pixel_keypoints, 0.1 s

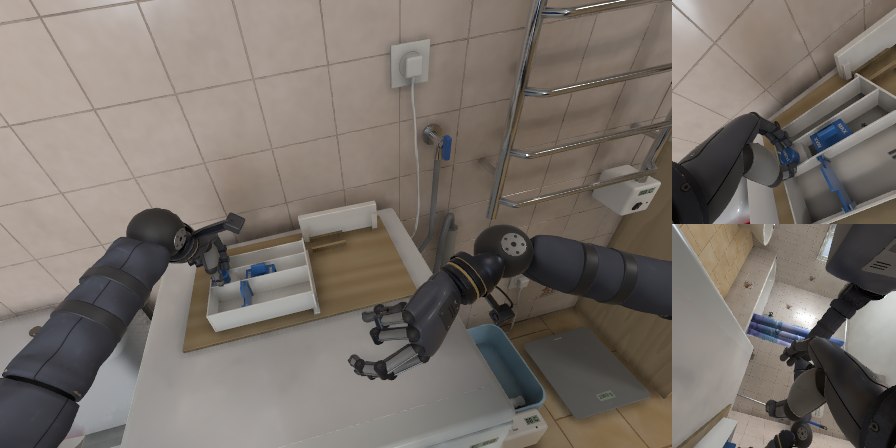R 42 158 462, -87 27 42, -22 55 -81, 64, tips 15 7 124, 24 87 125, 7 86 125, -10 40 66, -22 39 59. L -231 97 674, 14 77 63, 21 60 -77, 24, tips 15 -27 125, 24 -66 125, 6 -67 126, -9 -40 58, -22 -39 53. Base. Camera 548, -12 -76 -63

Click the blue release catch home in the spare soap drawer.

R617651500534634503524713495t500500500i499500500m500500500r500500500l500500500 L361503499384584496385558503t500503500i500496500m500497500r500500500l500500500 B500500500
